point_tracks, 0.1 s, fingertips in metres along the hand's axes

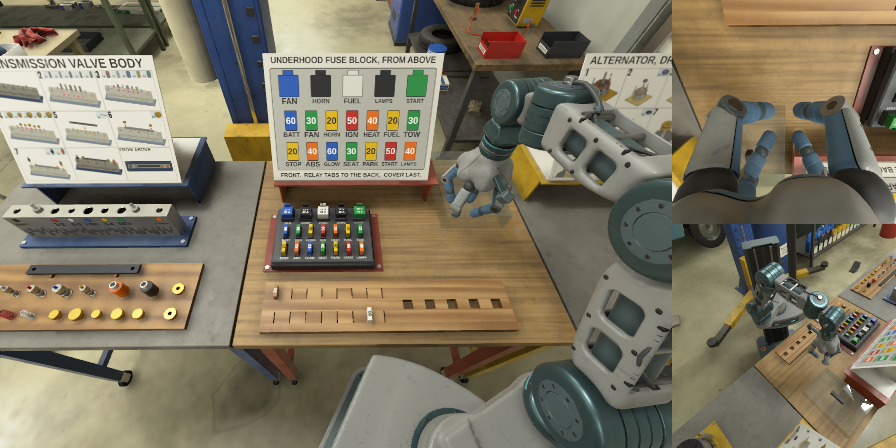R 303 -47 680, 0 58 81, -71 -57 41, 40, tips 0 -29 157, 30 0 158, 0 30 158, -29 0 158. Base. Head 29 54. Camera 676, 0 -58 -81
0: (484.5, 165.2, 0.583)
1: (474.4, 210.1, 0.668)
2: (451.8, 196.2, 0.693)
3 thumb: (0.000, -0.029, 0.157)
4 index: (0.030, 0.000, 0.158)
5 middle: (0.000, 0.030, 0.158)
6 ring: (-0.029, 0.000, 0.158)
base: (0.000, 0.000, 0.000)
head: (0.505, 0.950)

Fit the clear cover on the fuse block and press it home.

0: (501.6, 160.5, 0.591)
1: (489.6, 205.3, 0.677)
2: (466.9, 191.9, 0.701)
3 thumb: (0.000, -0.029, 0.158)
4 index: (0.029, 0.000, 0.158)
6 ring: (-0.030, 0.000, 0.157)
